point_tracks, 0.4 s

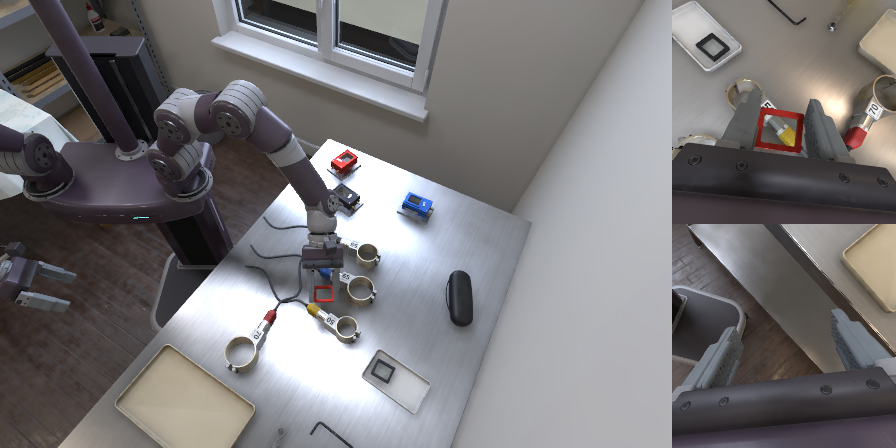R -653 162 924, 68 40 62, 38 52 -76, 94. L -29 173 914, 2 99 10, -100 2 -3, 47. Base. Camera 1798, 0 -58 -82
0: (4.3, 274.3, 0.850)
1: (67.9, 275.4, 0.967)
2: (60.5, 306.5, 0.881)
10: (321.6, 245.7, 0.902)
11: (308.7, 295.8, 0.913)
12: (336.7, 295.0, 0.915)
base: (0.000, 0.000, 0.000)

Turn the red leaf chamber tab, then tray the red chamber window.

0: (3.9, 274.5, 0.850)
1: (67.7, 275.5, 0.967)
2: (60.2, 306.6, 0.880)
10: (321.4, 245.7, 0.901)
11: (310.6, 295.8, 0.912)
12: (334.5, 295.1, 0.914)
base: (0.027, 0.013, -0.220)
